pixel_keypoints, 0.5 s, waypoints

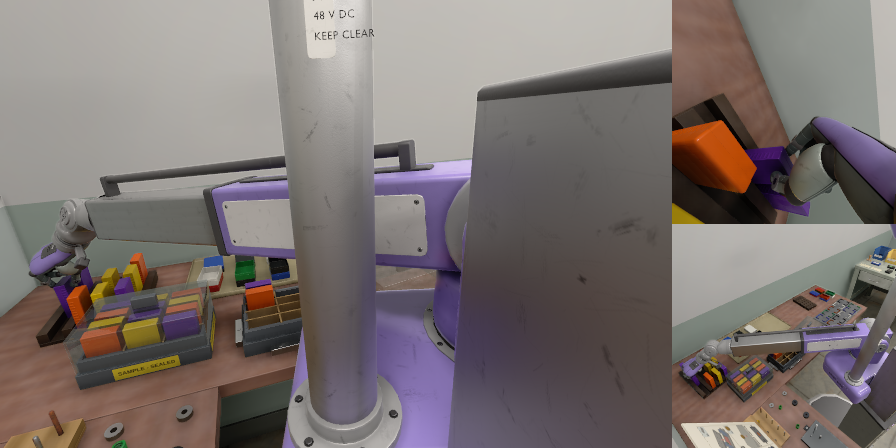R -655 146 767, -14 67 73, -93 16 -33, 2, tips 16 35 122, 15 68 123, 6 36 85, -8 31 77, -18 32 69. Base. Camera 441, -5 -94 -33

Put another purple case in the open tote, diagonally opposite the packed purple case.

R203538495234582494227585497t501512496i502489498m500497492r500498493l502498492 B500500500
